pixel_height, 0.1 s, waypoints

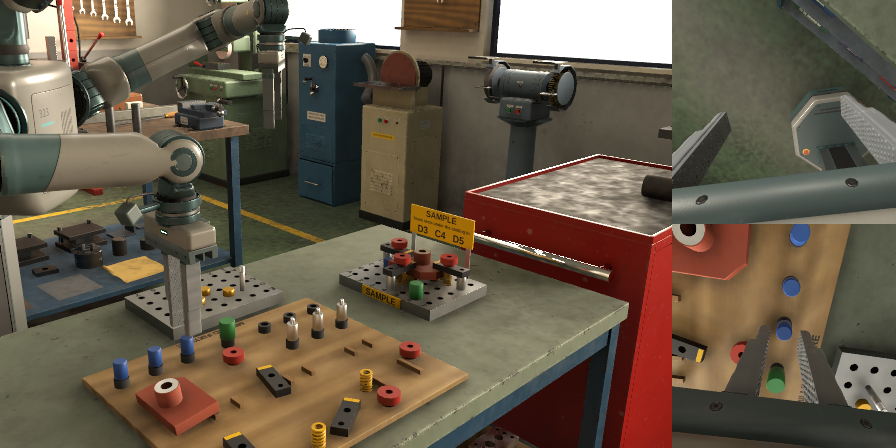R -227 464 945, 0 100 0, -68 0 73, 32. L -153 267 1674, 0 100 0, -4 0 -100, 128. Base. Camera 540, 0 31 95, 100 -1 0

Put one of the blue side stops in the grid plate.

R185335052500501501500 L272118273500500500500 B500500500
